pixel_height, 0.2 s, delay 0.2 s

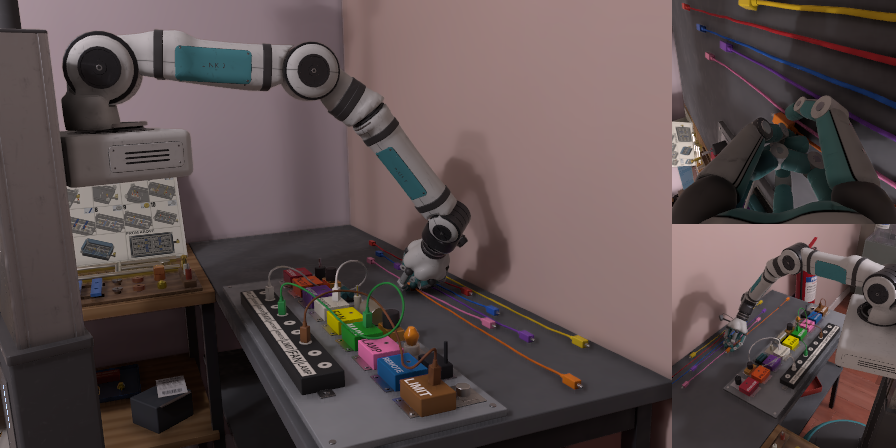R 163 428 1399, -22 72 66, -38 57 -73, 17, tips 0 11 131, 19 -10 143, -13 -19 85, -11 12 148, 14 8 111. Base. Camera 445, -1 19 98, 100 4 0

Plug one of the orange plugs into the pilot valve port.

R413282019500500500512t500508492i500500500m501502507r495513498l505498491 B500500500
